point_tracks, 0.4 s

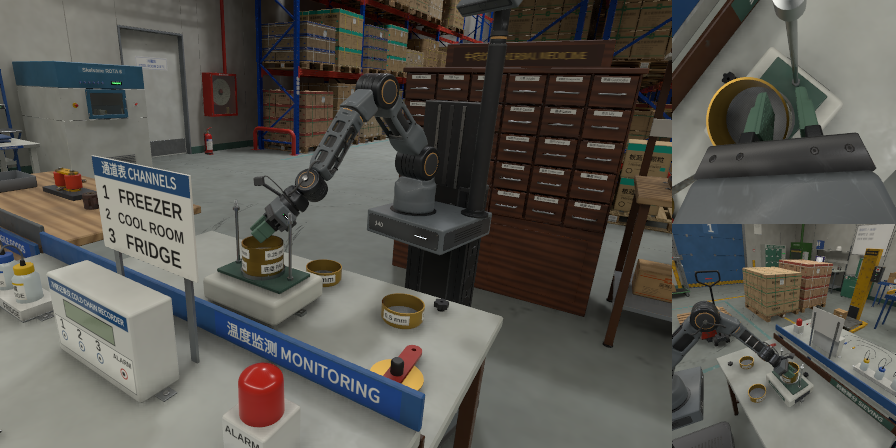R -205 23 1112, -75 66 2, -25 -32 91, 30. Base. Camera 546, 3 -95 -31
0: (291.4, 201.7, 1.110)
1: (258.3, 234.9, 1.089)
2: (256.8, 228.6, 1.135)
base: (0.000, 0.000, 0.000)

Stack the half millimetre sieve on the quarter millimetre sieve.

0: (305.5, 191.0, 1.096)
1: (273.0, 225.0, 1.073)
2: (270.0, 219.1, 1.118)
base: (0.000, 0.000, 0.001)
